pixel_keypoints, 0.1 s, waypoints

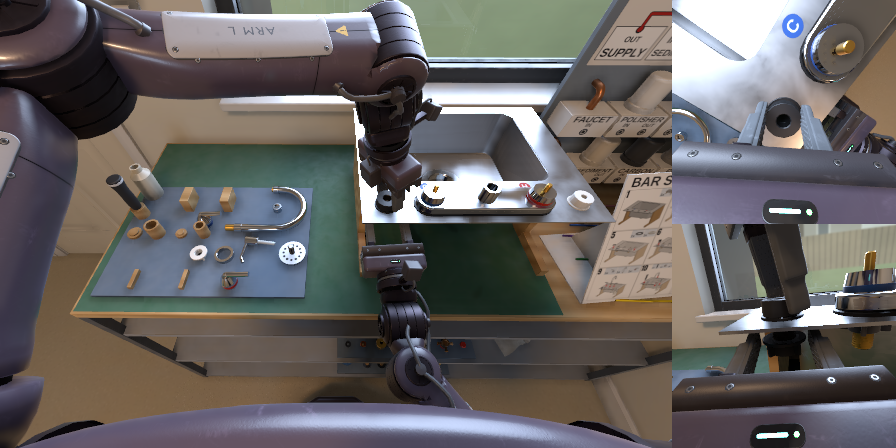R 97 -18 575, -6 -89 45, 100 -5 4, 54. L 102 -51 546, 19 51 84, 50 69 -52, 37. Base. Head 0 53. Camera 646, 0 -60 -80

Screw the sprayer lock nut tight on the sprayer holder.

R553573498529485501566486496 L550391501556464519549453484 B500501500 E501497
